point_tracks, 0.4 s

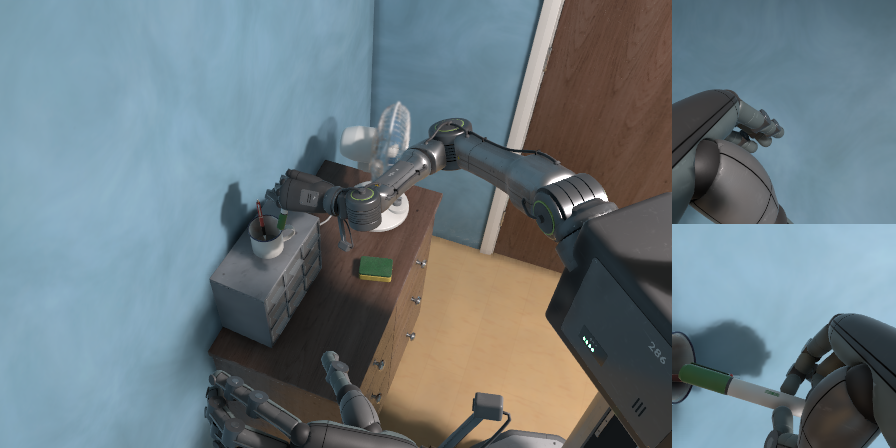R -118 -77 1547, -31 -24 92, -94 -8 -34, 4, tips 20 39 127, 22 68 130, 8 53 75, -12 51 67, -26 50 61. L -58 157 679, -56 -47 69, 80 -6 60, 114, tips 18 13 147, 25 -124 148, 5 -124 149, -15 -125 145, -33 -123 122. Camera 1571, -1 -64 -77
0: (298.4, 201.5, 1.437)
1: (289.9, 191.1, 1.551)
2: (280.3, 190.1, 1.543)
3: (0.020, 0.039, 0.127)
4: (0.022, 0.068, 0.130)
5: (0.008, 0.053, 0.075)
6: (-0.012, 0.051, 0.067)
7: (-0.026, 0.050, 0.061)
10: (344.3, 456.2, 0.597)
11: (330.5, 362.1, 0.720)
12: (220.9, 387.8, 0.639)
13: (0.018, 0.013, 0.147)
14: (0.025, -0.124, 0.148)
15: (0.005, -0.124, 0.149)
16: (-0.015, -0.125, 0.145)
17: (-0.033, -0.123, 0.122)

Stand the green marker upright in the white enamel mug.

0: (288.0, 205.7, 1.461)
1: (273.8, 186.6, 1.563)
2: (265.9, 187.6, 1.555)
3: (0.022, 0.048, 0.124)
4: (0.023, 0.060, 0.126)
5: (0.008, 0.053, 0.076)
7: (-0.025, 0.049, 0.061)
10: (344.4, 456.0, 0.597)
11: (330.5, 361.8, 0.720)
12: (221.0, 387.5, 0.639)
